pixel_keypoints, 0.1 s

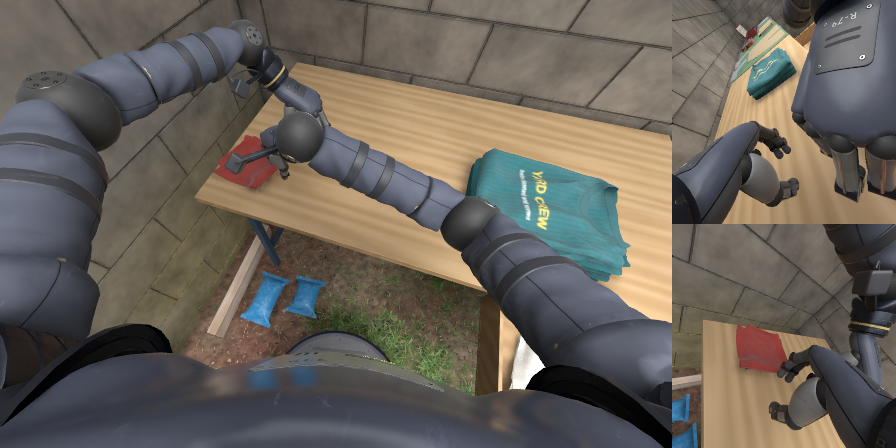R -131 -133 596, -7 39 92, -48 -82 31, 36, tips 15 21 124, 24 72 125, 6 73 125, -10 41 66, -21 39 59. L -72 -218 644, 1 50 86, -98 -16 10, 36, tips 15 -21 124, 24 -72 125, 6 -72 125, -10 -40 66, -22 -39 59. Base. Head 5 60. Camera 1380, 0 -50 -87

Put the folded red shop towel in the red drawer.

R435357501449427501439400500t500500500m500500500r500500499l500500500 L465301500462367499480371501t500500500i500499500m500499500r500500500l500500500 B500500518 E500500
